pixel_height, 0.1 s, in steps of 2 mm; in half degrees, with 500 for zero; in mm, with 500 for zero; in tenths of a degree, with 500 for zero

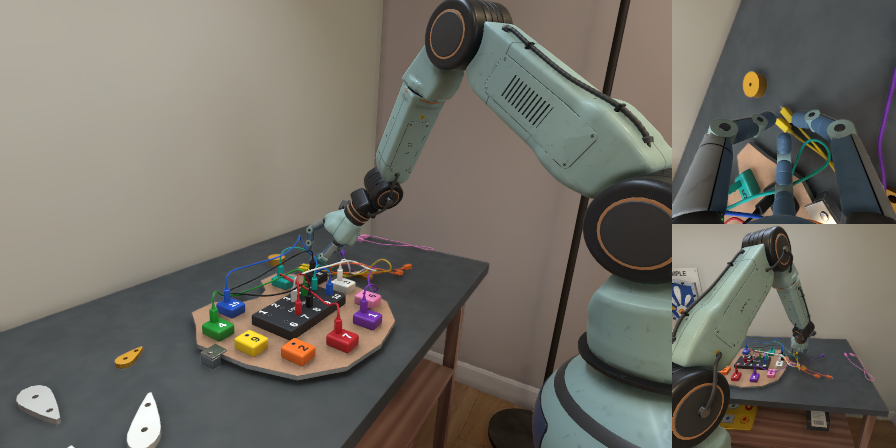R -44 340 923, -61 74 27, 68 67 -30, 22, tips 0 -19 146, 16 10 146, -16 10 147. Base. Camera 1143, 1 27 96, 100 -3 0

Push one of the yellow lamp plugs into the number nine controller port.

R316255399500499501501t500500500i500500500m500500500
